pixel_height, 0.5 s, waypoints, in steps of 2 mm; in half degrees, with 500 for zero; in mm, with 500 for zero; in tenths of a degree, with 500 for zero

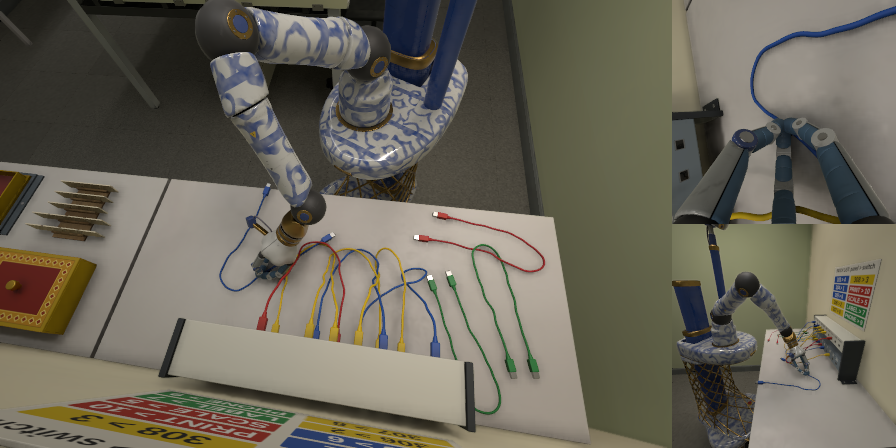R -226 749 220, -56 77 -32, 66 64 38, 0, tips 0 -6 149, 6 3 148, -6 3 148. Base. Camera 1566, -5 90 42, 100 5 0

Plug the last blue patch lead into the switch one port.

R257268418500500500510t500516492i482490488m518490488 B500500500
